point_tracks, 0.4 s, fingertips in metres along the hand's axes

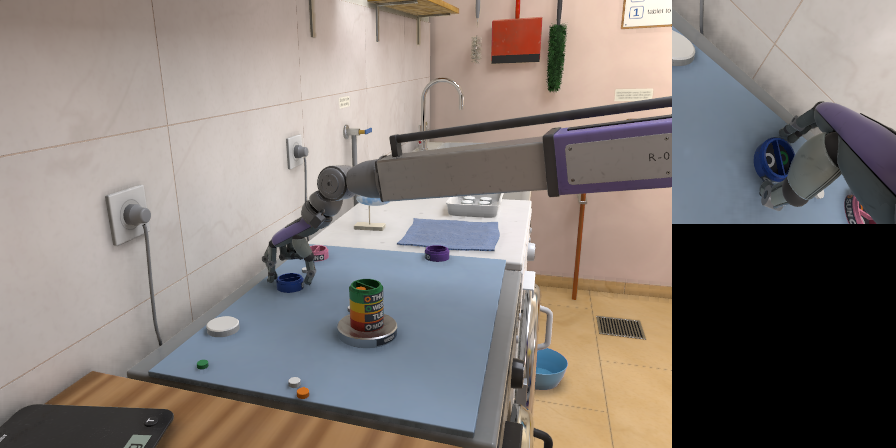R -96 110 1130, 4 96 29, -95 -5 31, 65, tips 15 8 122, 24 88 123, 6 88 123, -9 32 78, -19 32 71. Base. Camera 1307, -4 -96 -28
0: (284.8, 220.6, 1.095)
1: (307.7, 277.4, 1.116)
2: (270.2, 274.0, 1.143)
3 thumb: (0.015, 0.008, 0.122)
4 index: (0.024, 0.088, 0.123)
5 middle: (0.006, 0.088, 0.123)
6 ring: (-0.009, 0.032, 0.078)
7 little: (-0.019, 0.032, 0.071)
base: (0.000, 0.000, 0.000)

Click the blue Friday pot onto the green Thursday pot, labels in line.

0: (285.0, 223.8, 1.096)
1: (307.9, 280.5, 1.118)
2: (270.4, 277.1, 1.144)
4 index: (0.024, 0.088, 0.122)
5 middle: (0.007, 0.088, 0.123)
7 little: (-0.018, 0.032, 0.071)
